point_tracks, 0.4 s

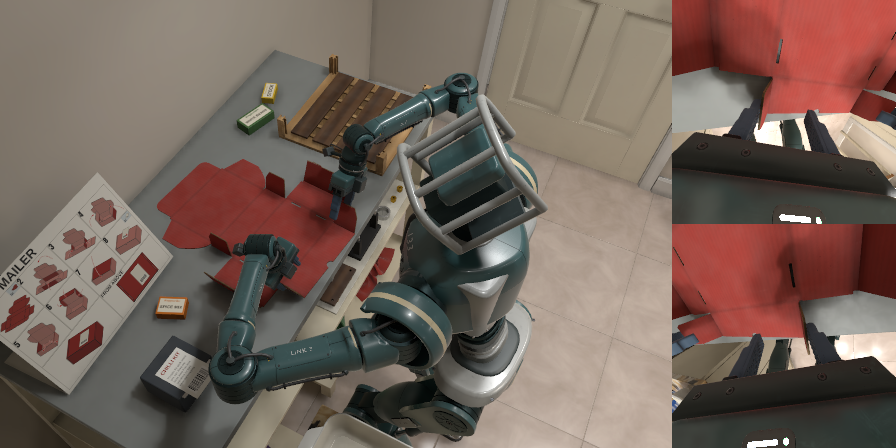R 12 -38 1657, -21 82 54, 51 -38 78, 60. L -117 123 1536, 21 34 92, 52 -83 19, 60. Base. Camera 1365, 0 -61 -79
0: (349.5, 169.4, 1.593)
1: (331.9, 214.3, 1.626)
2: (347.0, 203.3, 1.688)
10: (272.5, 259.2, 1.426)
11: (295.7, 259.4, 1.544)
12: (278.3, 287.2, 1.529)
base: (0.000, 0.000, 0.000)

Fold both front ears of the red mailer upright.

0: (345.2, 174.7, 1.585)
1: (327.5, 219.7, 1.618)
2: (342.9, 208.6, 1.680)
10: (277.8, 252.8, 1.437)
11: (300.4, 253.5, 1.555)
12: (283.2, 281.0, 1.540)
